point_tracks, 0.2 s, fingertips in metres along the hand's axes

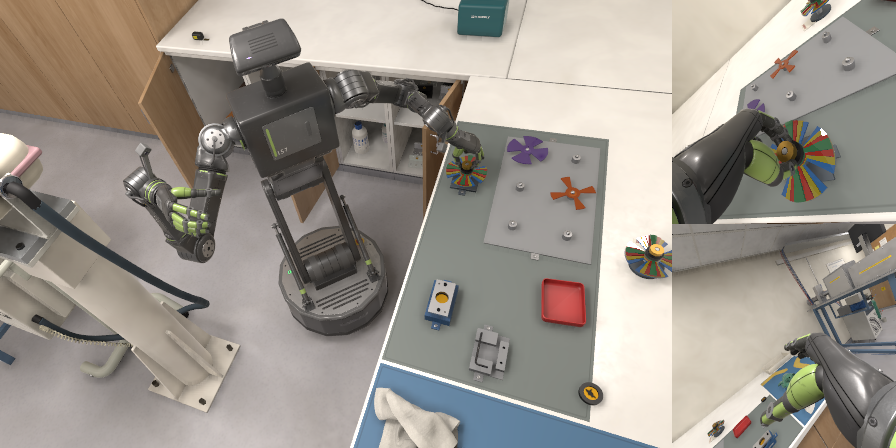R -285 -43 1069, 100 6 4, 0 55 -83, 96, tips 15 -12 123, 21 106 124, 4 106 125, -13 107 122, -28 104 102. L 441 -200 1580, 16 58 80, -98 -1 20, 25, tips 15 -26 123, 24 -66 125, 6 -66 124, -10 -40 63, -21 -39 57. Base. Camera 1280, -15 -59 -79
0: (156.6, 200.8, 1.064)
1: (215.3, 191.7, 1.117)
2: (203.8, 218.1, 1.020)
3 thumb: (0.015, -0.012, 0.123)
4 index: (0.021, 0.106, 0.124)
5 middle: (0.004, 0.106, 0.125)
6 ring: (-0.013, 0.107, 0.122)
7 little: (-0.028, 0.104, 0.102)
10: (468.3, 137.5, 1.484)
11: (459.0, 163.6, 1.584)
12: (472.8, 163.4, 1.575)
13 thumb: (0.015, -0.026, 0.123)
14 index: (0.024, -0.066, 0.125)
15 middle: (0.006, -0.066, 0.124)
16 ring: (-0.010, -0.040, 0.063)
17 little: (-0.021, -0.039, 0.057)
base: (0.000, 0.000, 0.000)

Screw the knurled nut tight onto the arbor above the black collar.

0: (156.6, 200.9, 1.064)
1: (215.3, 191.7, 1.117)
2: (203.8, 218.2, 1.020)
10: (468.6, 137.5, 1.484)
11: (461.8, 162.9, 1.584)
12: (470.6, 164.1, 1.574)
13 thumb: (0.018, -0.057, 0.112)
14 index: (0.022, -0.049, 0.119)
15 middle: (0.006, -0.051, 0.118)
16 ring: (-0.010, -0.040, 0.060)
17 little: (-0.020, -0.040, 0.055)
